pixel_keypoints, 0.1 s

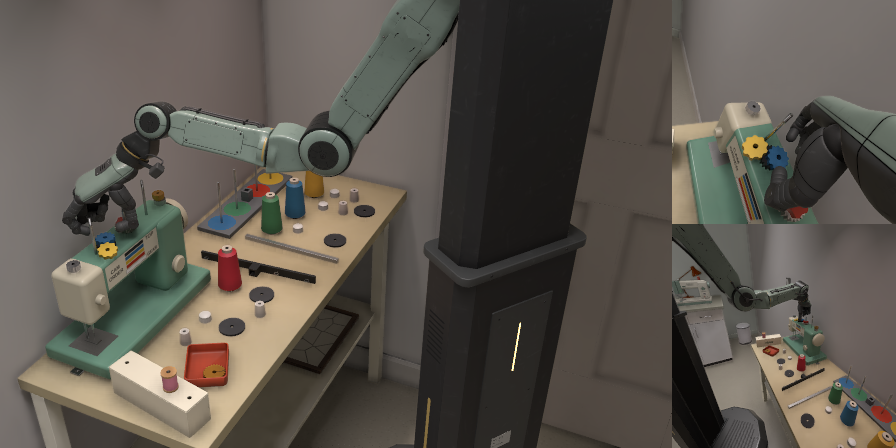R -469 19 1568, -5 85 52, -96 10 -25, 28, tips 22 23 128, 22 89 131, 8 53 89, -14 48 80. Base. Camera 1102, 0 -84 -54

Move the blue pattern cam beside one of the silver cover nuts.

R262437502280513501259516502t500499500i500501500m500500500r500500500 B500500500
